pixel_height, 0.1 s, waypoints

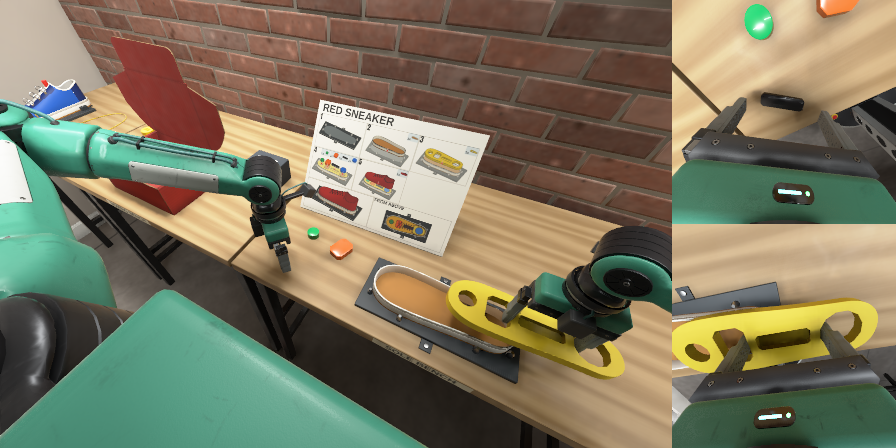R 367 488 194, 1 100 0, 88 -1 -48, 100. L -136 527 407, 1 100 0, 36 0 -93, 107. Base. Camera 572, 0 73 68, 100 0 0

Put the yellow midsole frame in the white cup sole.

R489309083500499501496 L279248044499499501500 B500501500
